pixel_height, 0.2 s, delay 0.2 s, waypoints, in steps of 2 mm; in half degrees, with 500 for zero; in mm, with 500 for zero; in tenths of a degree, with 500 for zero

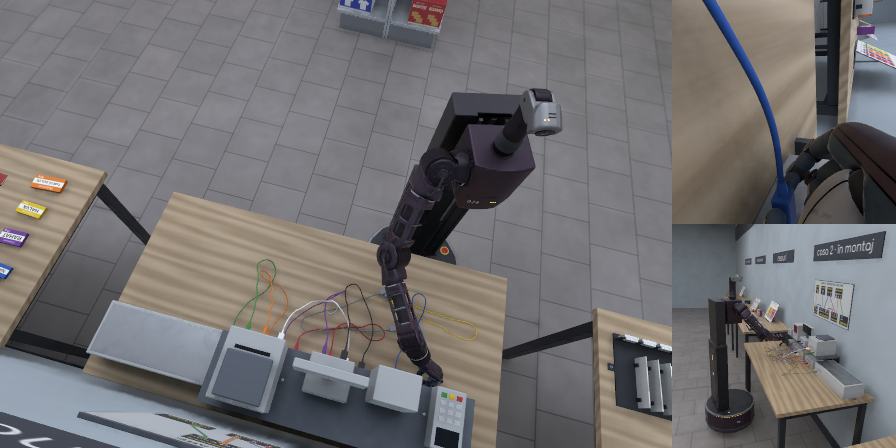R 382 1389 80, -12 73 -68, 98 0 -18, 7, tips 16 26 90, 16 53 93, 6 38 53, -9 36 47, -18 35 43. Base. Camera 2210, 5 90 43, 100 -6 0

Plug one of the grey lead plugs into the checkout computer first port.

R434358436499500500513t498490500i498509499m500498509r500498505l501497506 B499500500
